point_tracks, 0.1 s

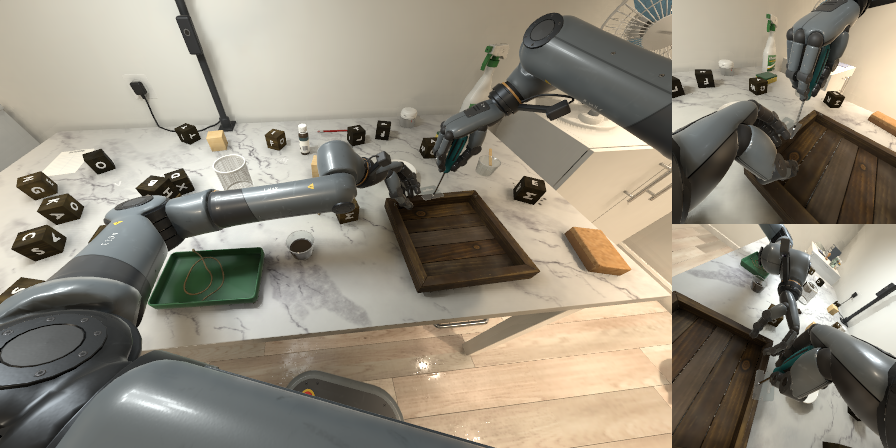R 266 -141 528, 1 66 75, -100 -5 6, 1, tips 24 36 122, 25 62 126, 6 46 119, -14 43 56. L 183 -66 551, 66 67 33, -43 71 -57, 34, tips 17 -22 124, 26 -72 125, 6 -72 124, -15 -72 121. Base. Head 13 50. Camera 442, 0 -65 -76
0: (470.5, 110.4, 0.437)
1: (452.7, 163.4, 0.527)
2: (443.4, 163.0, 0.528)
3: (0.024, 0.036, 0.122)
4: (0.025, 0.062, 0.126)
5: (0.006, 0.046, 0.119)
6: (-0.014, 0.043, 0.056)
10: (380.5, 158.8, 0.511)
11: (406.9, 203.4, 0.535)
12: (412.2, 189.3, 0.566)
13: (0.017, -0.022, 0.124)
14: (0.026, -0.072, 0.125)
15: (0.006, -0.072, 0.124)
16: (-0.015, -0.072, 0.121)
base: (0.000, 0.000, 0.000)
head: (0.219, 0.866)

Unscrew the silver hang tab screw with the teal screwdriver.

0: (470.5, 112.9, 0.440)
1: (451.9, 166.2, 0.527)
2: (443.0, 163.6, 0.534)
3: (0.023, 0.052, 0.116)
4: (0.023, 0.045, 0.119)
5: (0.006, 0.047, 0.119)
6: (-0.013, 0.043, 0.056)
10: (380.0, 162.7, 0.521)
11: (405.9, 206.5, 0.544)
12: (410.9, 192.8, 0.576)
13: (0.017, -0.021, 0.124)
16: (-0.015, -0.077, 0.123)
